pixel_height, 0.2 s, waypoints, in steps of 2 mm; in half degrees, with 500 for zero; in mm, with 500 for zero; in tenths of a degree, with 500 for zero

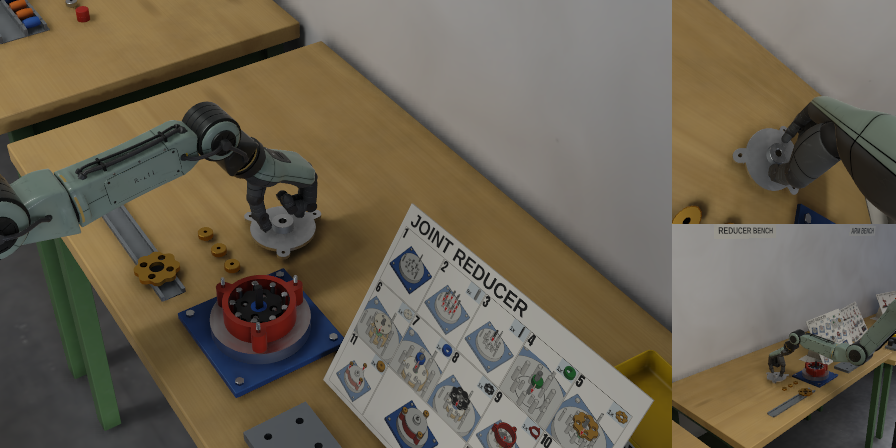R -91 1110 1300, 0 100 0, 85 0 53, 26, tips 19 24 149, 20 88 150, 8 52 90, -13 49 80. Base. Camera 1975, 0 66 76, 100 0 0

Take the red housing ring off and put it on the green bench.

R281203445500500500499t500499500i500500500m500500500r500500500 B500500500
